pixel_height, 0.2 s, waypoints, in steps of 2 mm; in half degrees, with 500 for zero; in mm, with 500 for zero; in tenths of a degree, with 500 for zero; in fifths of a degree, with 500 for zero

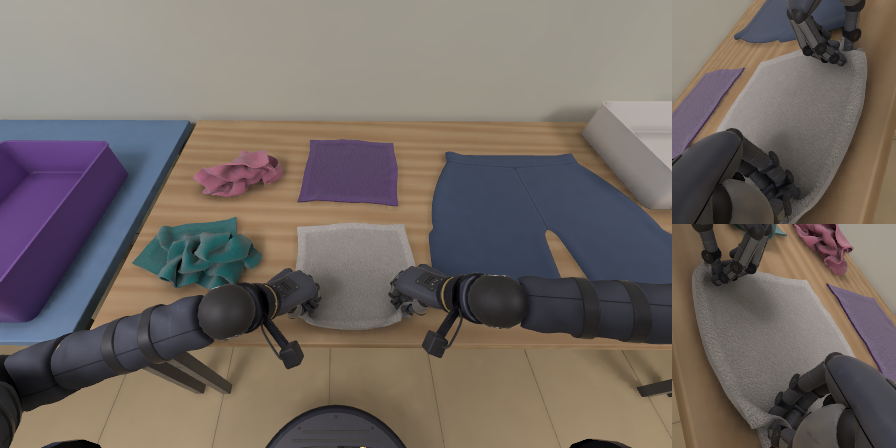R 140 577 242, -1 100 1, -65 -1 76, 0, tips 17 44 122, 22 58 125, 5 60 125, -12 53 122, -28 55 110. L -62 578 236, 3 100 5, -64 6 -76, 0, tips 15 -52 119, 22 -56 125, 4 -54 123, -12 -53 122, -28 -55 109. Base. Head 0 52. Camera 1394, 0 78 62, 100 0 0

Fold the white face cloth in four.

R404305408500500500499t501522489i498484494m500490496r500500500l500500500 L304310406499500501500t503488494i498515494m500503498r500501499l501501500 B500500500 E500500
